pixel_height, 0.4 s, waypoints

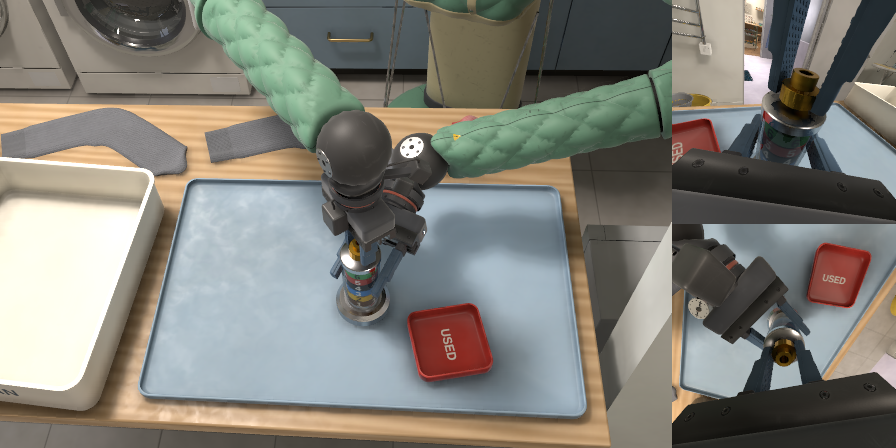R -17 858 568, 0 100 0, 51 0 -86, 31. L -24 926 556, -49 26 -84, -86 0 50, 57. Camera 1023, -5 82 58, 100 6 0

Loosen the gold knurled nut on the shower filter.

R359246163500396500469 L356279094500500500490
